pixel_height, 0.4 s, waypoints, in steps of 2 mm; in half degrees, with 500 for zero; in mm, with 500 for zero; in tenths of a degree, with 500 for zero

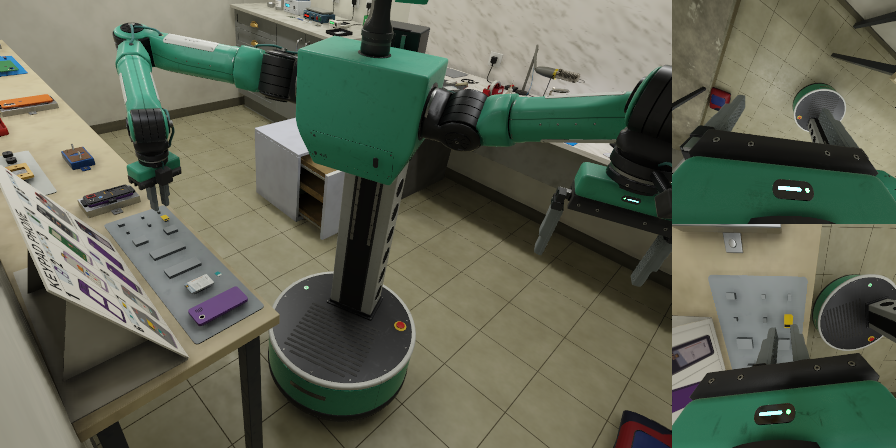R -387 600 870, -5 100 4, 58 0 81, 19. L 367 331 422, 0 100 0, -90 0 43, 110. Base. Camera 1521, 5 58 81, 100 -9 0

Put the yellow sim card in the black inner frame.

R166215443495523494500 L588258595500500500500 B500500500
